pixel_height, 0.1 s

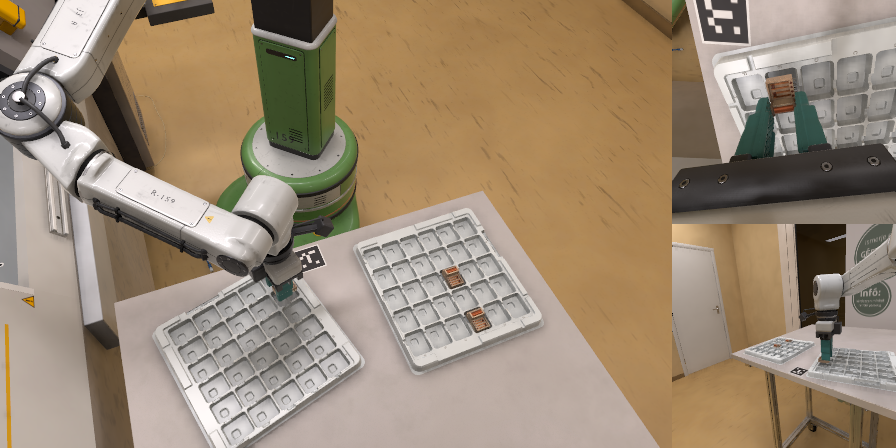R -93 802 437, 0 100 0, 57 0 -82, 25. Camera 856, 1 82 58, 100 -1 0

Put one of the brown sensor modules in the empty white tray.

R278285054499500500475
